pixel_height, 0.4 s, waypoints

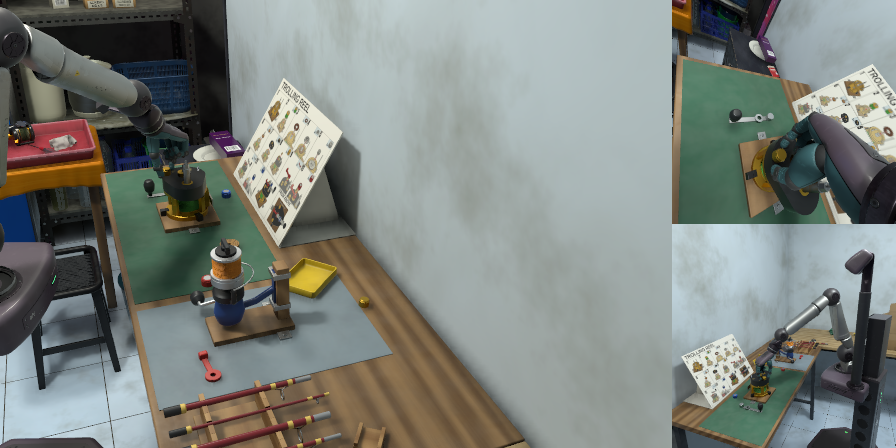R -387 668 1474, 0 100 -1, 35 1 94, 17, tips 15 24 125, 15 70 126, 7 43 74, -10 40 66, -22 39 60. Base. Camera 794, 1 48 88, 100 -3 0

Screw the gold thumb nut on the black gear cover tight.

R165167127501486500499t500500500i500500500m500500499r500501499l500500500
